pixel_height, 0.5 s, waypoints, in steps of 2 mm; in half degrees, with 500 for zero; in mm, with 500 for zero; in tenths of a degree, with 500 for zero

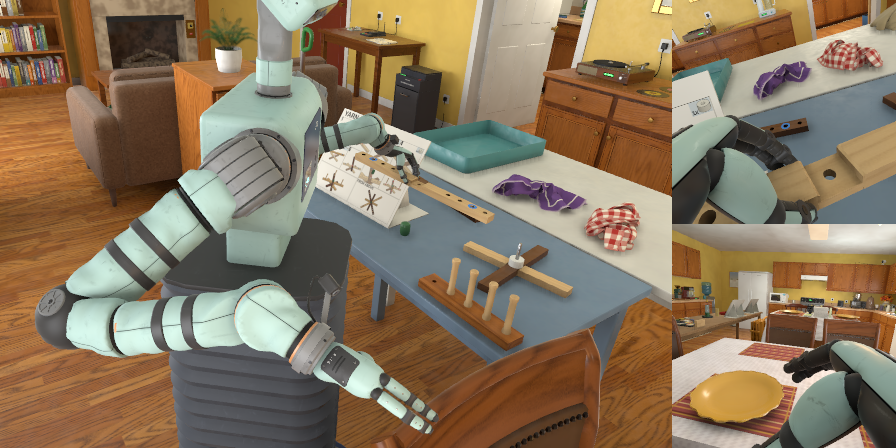R 110 494 486, 74 66 14, 42 -28 -86, 81, tips 13 -10 103, 18 89 104, 3 90 105. L 253 613 1476, 36 87 -33, -67 0 -74, 30, tips 13 -16 104, 20 -58 105, 7 -58 105. Base. Camera 1606, 2 47 88, 100 -5 0

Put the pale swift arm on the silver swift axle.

R404399556 L446185501499475499485t503477494i498511497m498512496 B500500500
